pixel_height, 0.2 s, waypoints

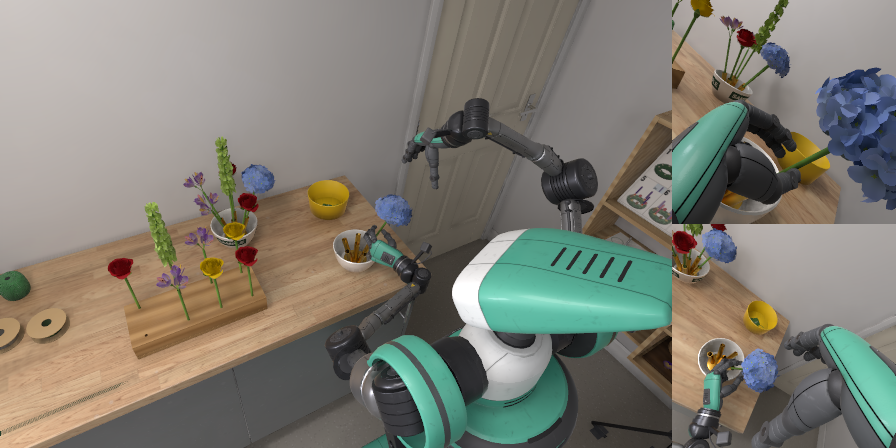R 240 605 835, 0 100 0, -47 0 88, 96, tips 15 -12 123, 21 106 124, 4 106 125, -13 107 122, -28 104 102. L 186 937 954, -6 17 98, 97 24 2, 19, tips 15 -29 124, 24 -63 125, 7 -63 125, -10 -41 59, -22 -42 53. Base. Camera 1091, 3 69 72, 100 -5 0

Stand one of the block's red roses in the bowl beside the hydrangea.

R420170488 L379235164500500500505t500502500i499497500m500498500r500501504l501502504 B500500500
